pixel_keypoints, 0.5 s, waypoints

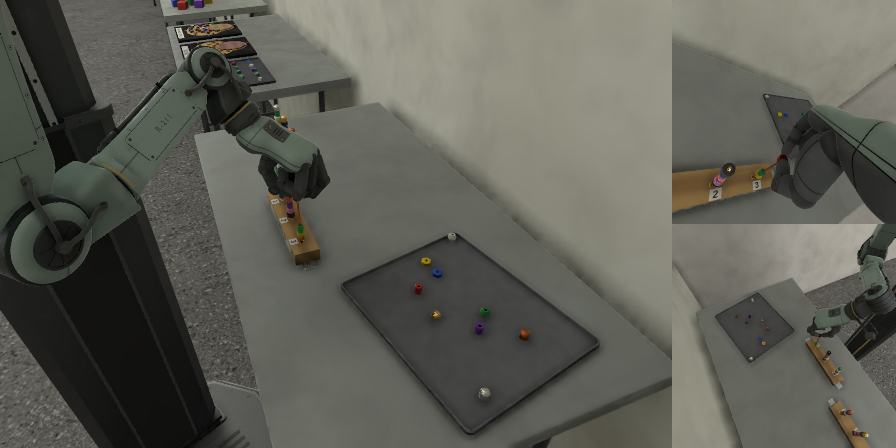R -69 -46 828, 6 80 60, 96 12 -26, 3, tips 22 39 129, 25 69 131, 8 54 76, -13 51 68. Base. Camera 594, -3 -79 -61

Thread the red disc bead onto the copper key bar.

R453375505457463504466464506t501507497i501494497m500500500r500500500 B500500500
